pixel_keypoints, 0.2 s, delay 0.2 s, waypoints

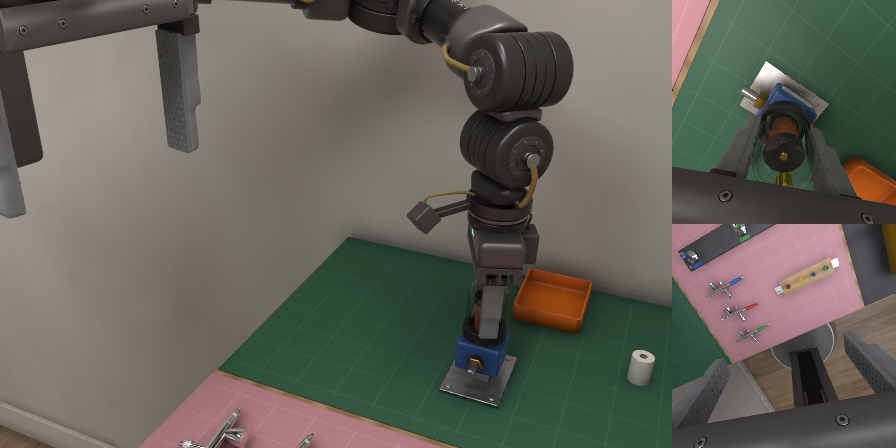R -135 -38 411, 0 89 45, -61 35 -71, 110. L 175 105 828, 0 90 45, 7 -44 89, 44. Camera 553, 0 -89 -45

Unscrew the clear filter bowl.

R233103499 L658496500642615494654653506
